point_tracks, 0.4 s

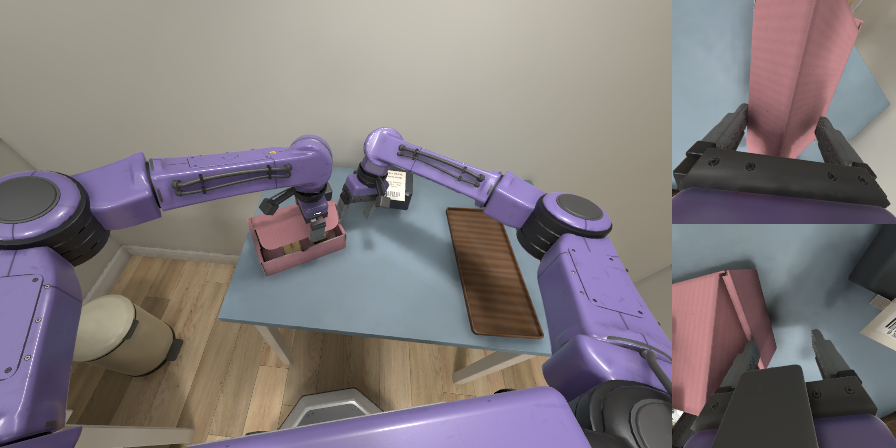R 47 -23 728, -25 66 71, 88 -14 44, 76. L -65 -16 656, -9 43 90, -39 -85 36, 93. Base. Head -8 53. Camera 633, 0 -60 -80
0: (368.0, 178.9, 0.643)
1: (336.8, 216.5, 0.707)
2: (367.8, 211.9, 0.750)
10: (308.0, 189.2, 0.548)
11: (299.8, 197.0, 0.676)
12: (316.4, 236.9, 0.635)
base: (0.000, 0.000, 0.000)
head: (-0.139, 0.926)

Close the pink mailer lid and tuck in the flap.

0: (367.4, 179.9, 0.646)
1: (336.9, 217.5, 0.710)
2: (367.8, 212.5, 0.752)
10: (305.1, 185.2, 0.566)
11: (297.6, 193.4, 0.694)
12: (313.5, 231.8, 0.654)
